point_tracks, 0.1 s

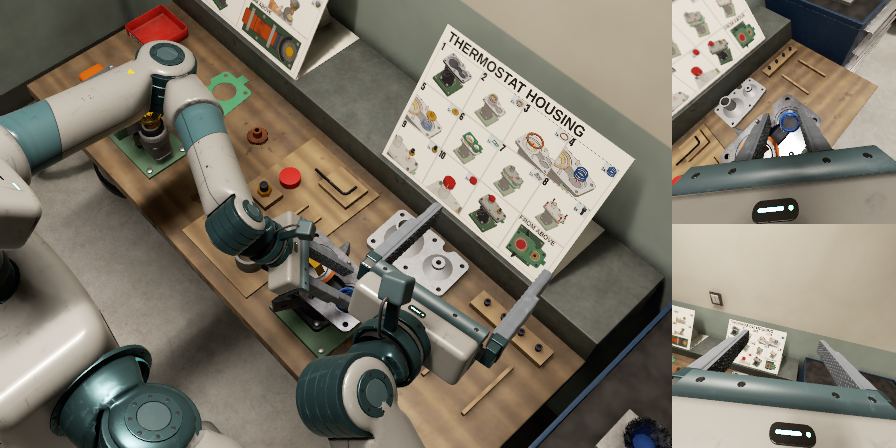R 162 28 873, 59 -48 65, 79 52 -33, 128. L 15 104 1359, 64 40 66, 2 85 -53, 50. Base. Camera 2234, 0 -54 -84
0: (426.6, 308.5, 0.795)
1: (427.4, 213.2, 0.898)
2: (542.7, 285.3, 0.849)
10: (296.8, 258.7, 1.280)
11: (344.7, 303.2, 1.341)
12: (343.4, 266.4, 1.378)
base: (0.000, 0.000, 0.000)

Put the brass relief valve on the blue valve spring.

0: (426.2, 308.2, 0.795)
1: (427.0, 213.0, 0.898)
2: (542.3, 285.0, 0.849)
10: (275.3, 226.0, 1.290)
11: (324.5, 269.6, 1.352)
12: (323.2, 237.2, 1.386)
